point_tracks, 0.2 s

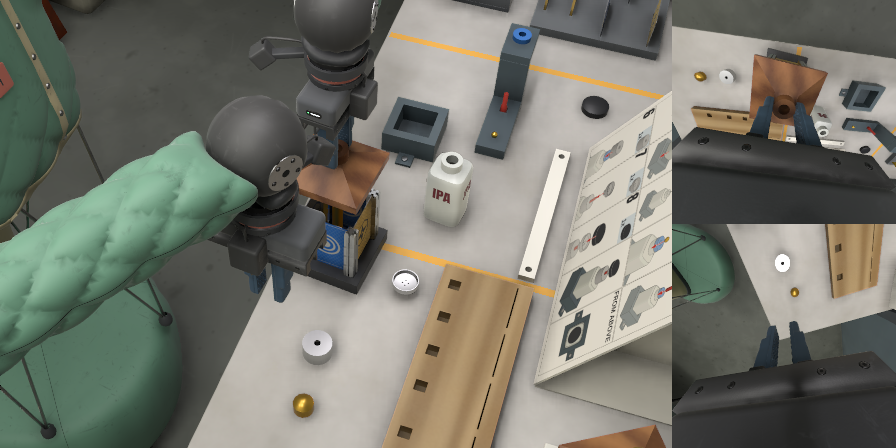R -69 62 1013, 0 63 78, 91 32 -26, 17. L 1 -92 1175, 0 62 78, 43 -71 56, 29. Camera 1873, 0 -62 -78
0: (262.0, 209.6, 0.919)
1: (253.1, 277.1, 1.018)
2: (284.9, 289.1, 1.008)
10: (336.0, 72.1, 1.081)
11: (344.6, 133.0, 1.188)
12: (327.1, 159.9, 1.161)

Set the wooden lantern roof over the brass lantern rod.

0: (261.9, 209.5, 0.919)
1: (252.9, 277.0, 1.018)
2: (284.8, 289.1, 1.008)
10: (337.6, 74.7, 1.085)
11: (341.0, 142.9, 1.184)
12: (333.8, 154.0, 1.173)
